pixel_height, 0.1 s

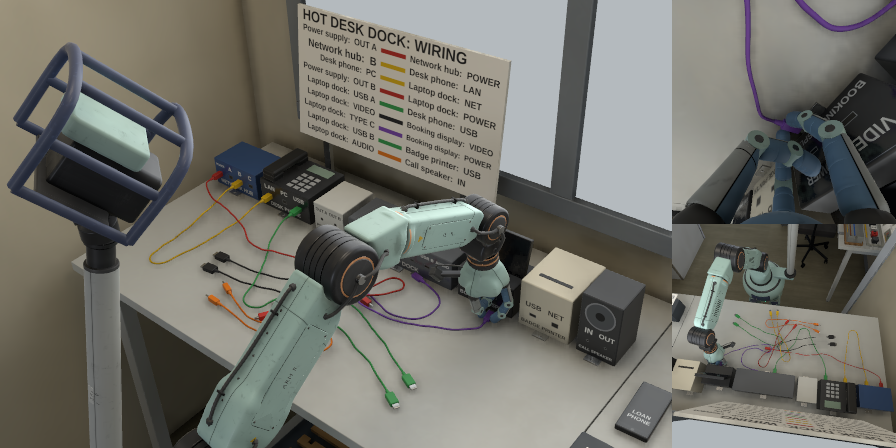R 218 1164 1292, 7 99 8, 62 -10 78, 22, tips 0 28 102, 11 5 147, -15 7 148. Base. Camera 1179, -4 58 81, 100 7 0

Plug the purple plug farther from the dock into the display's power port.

R484315015500500500485t500500499i496498498m510498497 B500500500
